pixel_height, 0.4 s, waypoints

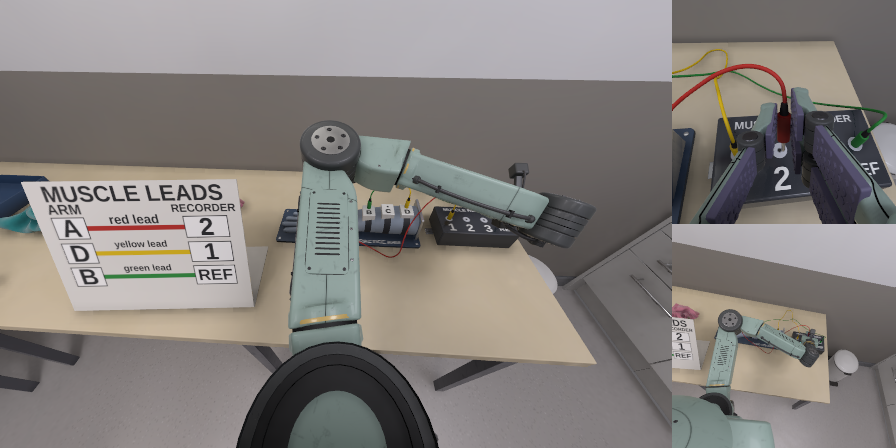R 379 377 445, 18 52 83, 98 -6 -17, 11. Base. Camera 531, 0 73 68, 100 0 0

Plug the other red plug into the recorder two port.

R476201121511504505489 B500500500
